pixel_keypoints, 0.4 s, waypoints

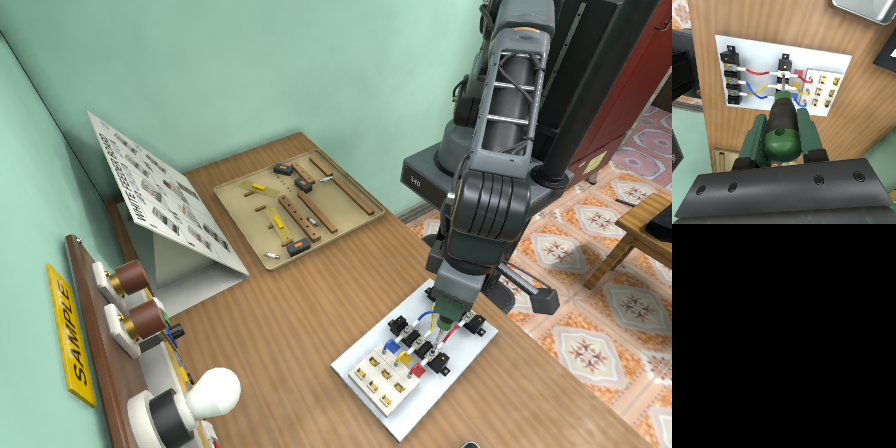R 173 112 553, 1 71 71, -50 62 -61, 31. Base. Camera 1484, 0 -70 -72

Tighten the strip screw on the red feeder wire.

R638531503630609477603613527 B500500500
